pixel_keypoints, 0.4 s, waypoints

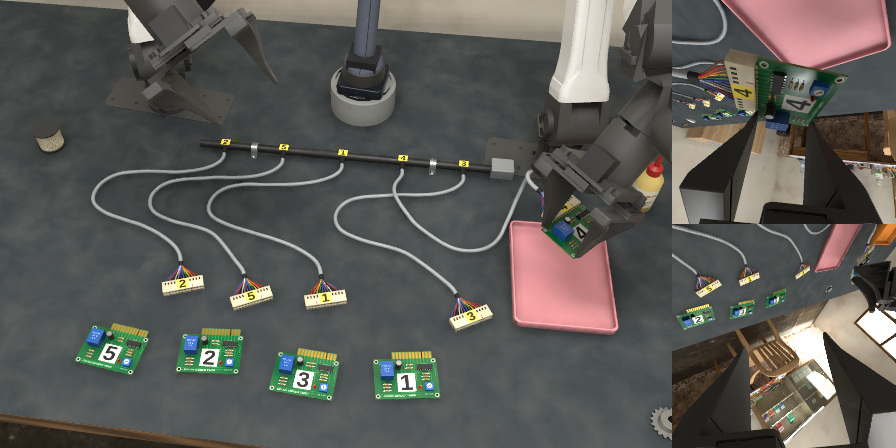R -103 -140 801, 58 76 28, 81 -56 -16, 75. L 265 12 838, -51 75 42, 59 66 -46, 50. Camera 789, -1 -62 -79

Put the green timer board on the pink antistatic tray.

R336171500372347500440272501 L779449555738591563700538561
